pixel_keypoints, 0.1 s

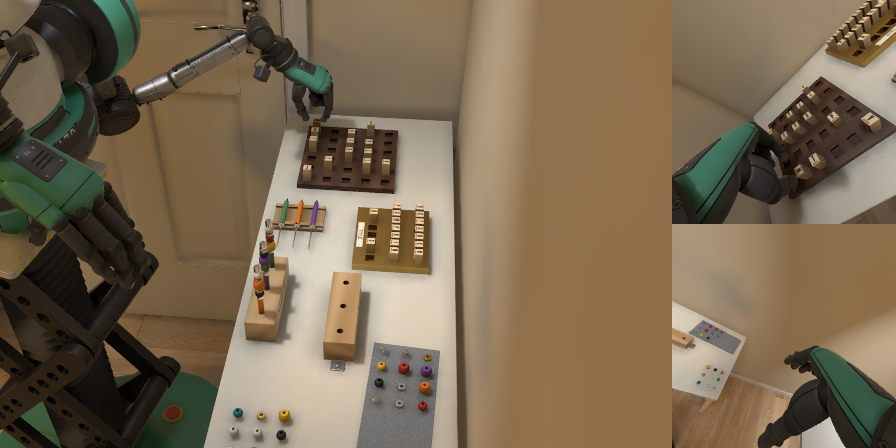R -254 25 812, 0 75 67, 95 21 -23, 96, tips 15 -12 123, 21 106 124, 4 106 125, -13 107 122, -28 104 102. L -46 -232 1709, 2 68 74, -99 -7 9, 11, tips 15 -28 125, 15 -66 126, 6 -43 74, -10 -40 66, -21 -39 60. Base. Camera 1036, 0 -75 -66

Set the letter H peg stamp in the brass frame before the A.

R226395500t500500500 L476274505472340505483341505t500500500i500500500m500500500r500500500l500500499 B500500500
